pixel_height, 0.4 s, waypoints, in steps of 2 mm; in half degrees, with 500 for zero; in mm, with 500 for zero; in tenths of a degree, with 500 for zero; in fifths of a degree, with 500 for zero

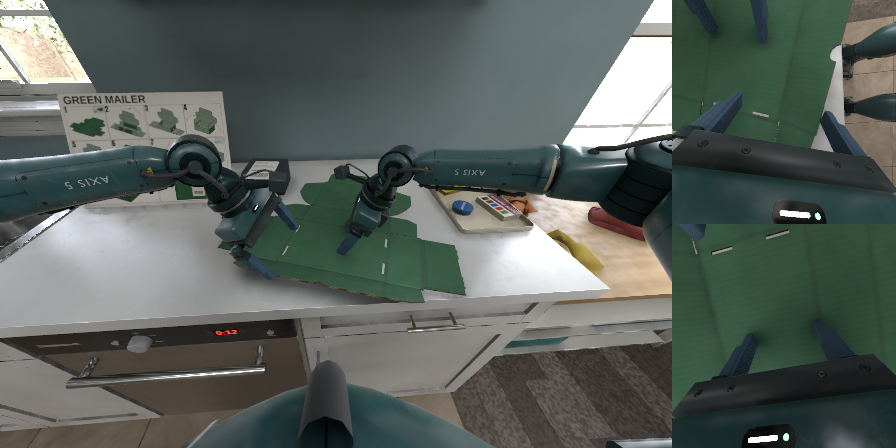R 25 363 393, -41 91 10, 22 -1 97, 79. L -107 321 314, 42 90 7, -23 18 -96, 110. Base. Head -2 40. Camera 1296, 0 64 77, 100 0 0

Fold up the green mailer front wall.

R345241458499499499501 L288228496485499502496 B500500500 E501500
